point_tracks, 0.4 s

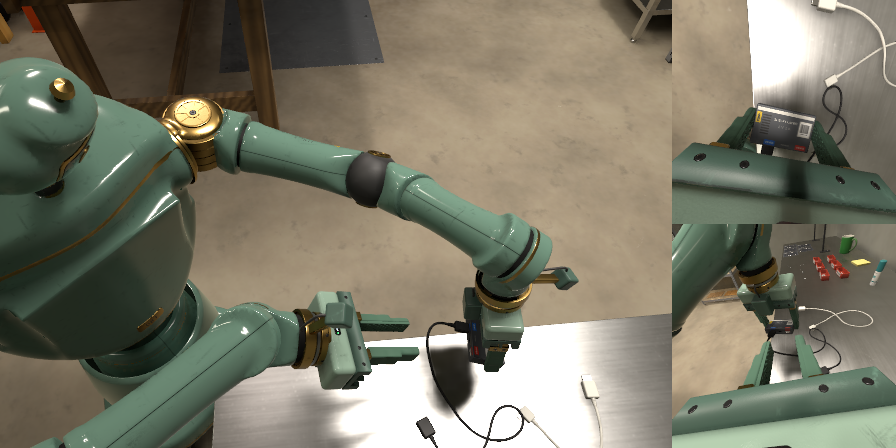R 88 151 626, 90 11 42, 21 74 -64, 32. L 232 175 721, 11 68 72, -11 73 -67, 74. Camera 765, -1 -59 -80
0: (318.3, 337.7, 0.576)
1: (396.2, 321.1, 0.643)
2: (408.0, 356.2, 0.610)
10: (499.3, 292.8, 0.634)
11: (491.5, 367.5, 0.689)
12: (484.7, 311.6, 0.753)

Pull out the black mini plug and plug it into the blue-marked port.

0: (314.5, 341.2, 0.568)
1: (393.6, 324.0, 0.635)
2: (405.5, 359.8, 0.602)
10: (506.4, 299.4, 0.647)
11: (493.5, 370.8, 0.703)
12: (502.7, 324.4, 0.756)
